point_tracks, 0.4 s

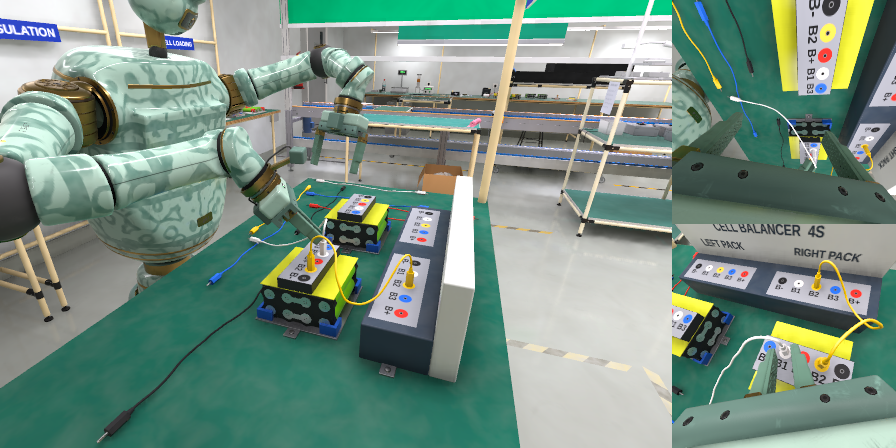R -41 18 663, 64 64 42, 19 39 -90, 20. L -5 -145 861, -24 96 12, 79 27 -55, 110. Base. Camera 431, 1 -91 -41
0: (267.1, 188.8, 0.613)
1: (311.9, 228.2, 0.681)
2: (314.8, 237.0, 0.646)
10: (344.8, 114.0, 0.846)
11: (354.8, 168.2, 0.825)
12: (312.5, 158.8, 0.896)
base: (0.000, 0.000, 0.000)

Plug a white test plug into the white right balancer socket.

0: (237.7, 144.1, 0.564)
1: (285.7, 194.5, 0.632)
2: (286.9, 202.2, 0.597)
10: (344.7, 114.0, 0.847)
11: (354.7, 168.1, 0.826)
12: (312.4, 158.8, 0.897)
